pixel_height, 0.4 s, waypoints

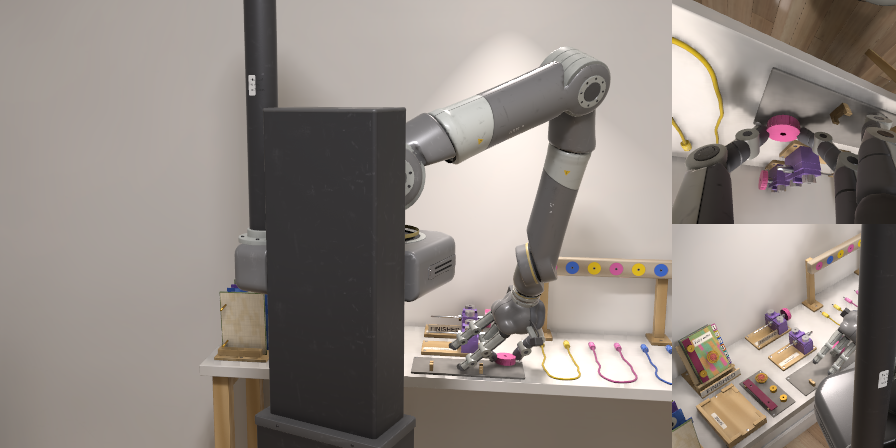R 381 591 1683, -10 87 49, -98 -1 -18, 36, tips 0 -32 175, 30 110 169, 0 28 178, -30 113 167. Base. Camera 621, 0 17 99, 100 1 0

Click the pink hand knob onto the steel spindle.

R505344046498514520486t500508498i500498502m500486496r500488507 B500500500
